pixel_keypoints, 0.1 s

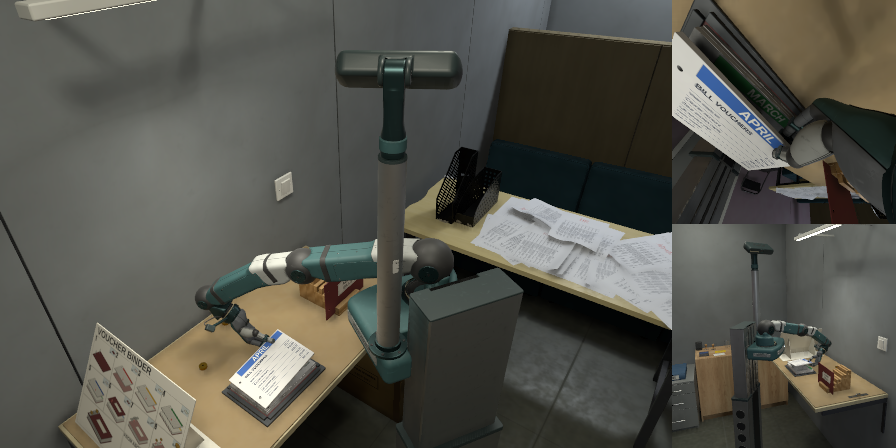R -197 361 1486, 90 25 -34, 10 67 74, 1, tips 13 39 124, 21 53 125, 4 56 125. Base. Camera 1188, -4 -84 -54

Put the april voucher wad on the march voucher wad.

R402655502434673503435675499t506537479i498474484m501491496 B500500500
